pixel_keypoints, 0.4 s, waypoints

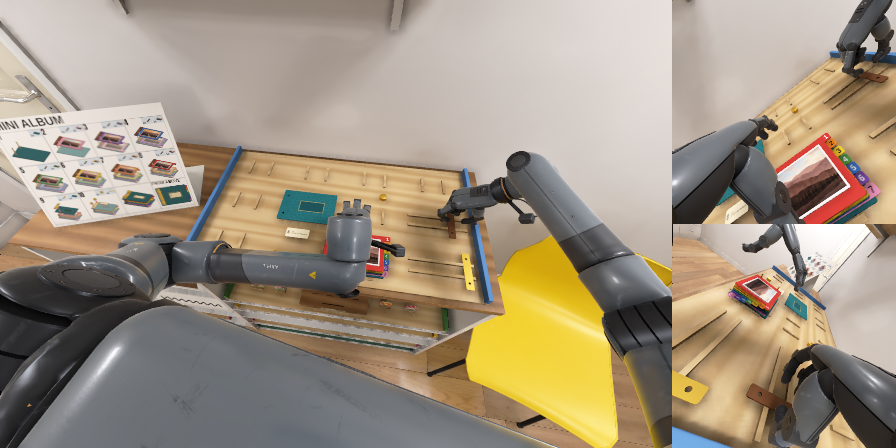R 344 -9 732, 0 55 83, -95 -26 17, 17, tips 17 23 107, 26 69 109, 6 44 75, -13 40 67. L 55 40 632, 1 55 84, -13 83 -54, 96, tips 17 37 107, 32 -130 106, 6 -130 108, -20 -130 104. Base. Head 19 56. Camera 645, 0 -56 -83

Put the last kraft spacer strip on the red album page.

R631461525618501522609498520t500500500i500500500m500500500r500500500 L524480500t500500500i500500500m500499499r500500500 E501500
